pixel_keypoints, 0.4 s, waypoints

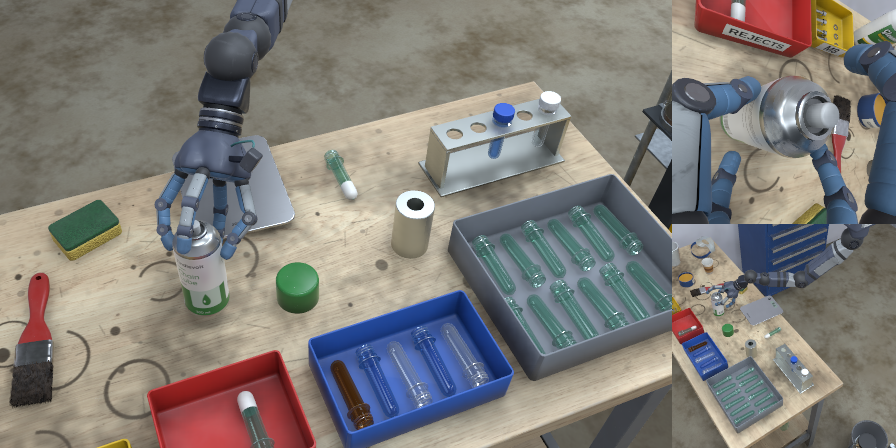R -182 26 998, -16 99 -1, -98 -16 11, 60, tips 0 -36 148, 69 0 147, -1 40 149, -74 -1 146. Base. Camera 1824, 2 -66 -75

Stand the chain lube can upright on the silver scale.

R381345502390481503343470501t500511497i500500500m501483496r500500500 B500500500
